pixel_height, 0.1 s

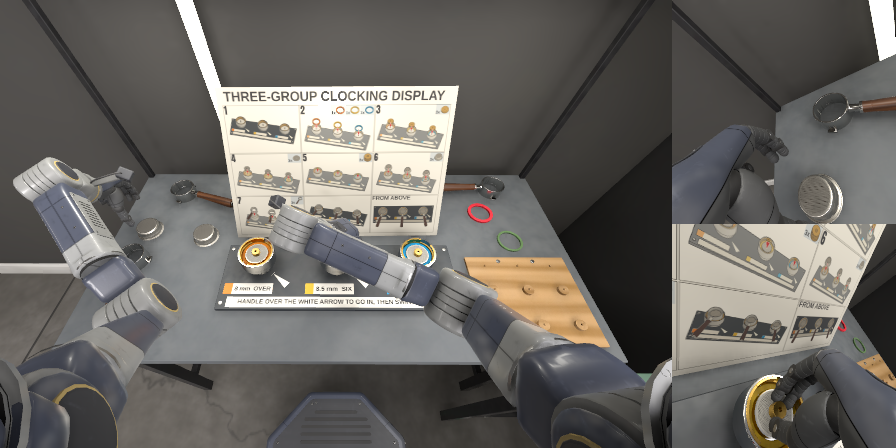R 3 593 365, -1 100 0, 75 1 66, 14, tips 13 31 124, 24 59 125, 5 60 125, -10 42 56, -22 42 51. L -533 568 475, 0 100 0, 34 0 -94, 75, tips 15 -2 124, 24 -92 125, 6 -92 125, -10 -40 66, -21 -40 59. Base. Head 0 53. Camera 658, 0 80 60, 100 0 0

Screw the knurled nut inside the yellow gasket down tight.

R336249066500469500507t500496500i500505500m500505500r500500500l501499501 L130208090500500500499t500500500i500500500m500500500l500500500 B500500500
